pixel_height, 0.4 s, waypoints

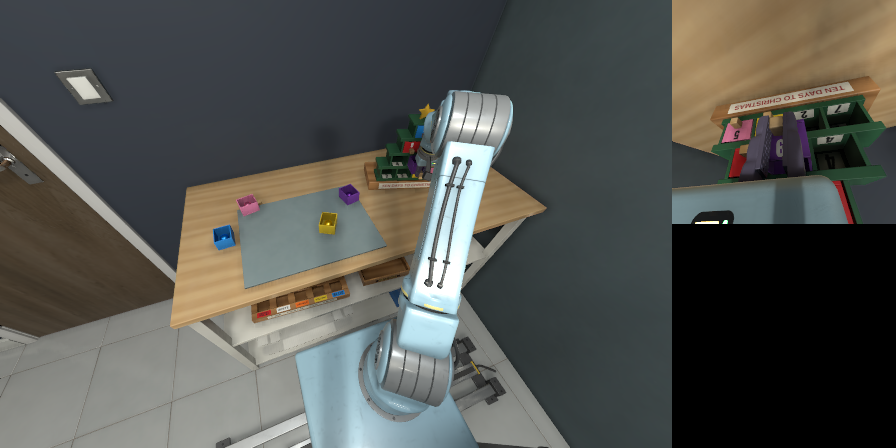R 298 497 687, 0 98 21, -100 1 -4, 14. Base. Camera 626, 0 75 66, 100 0 0

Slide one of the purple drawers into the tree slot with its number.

R416169129500500500486 B500500500
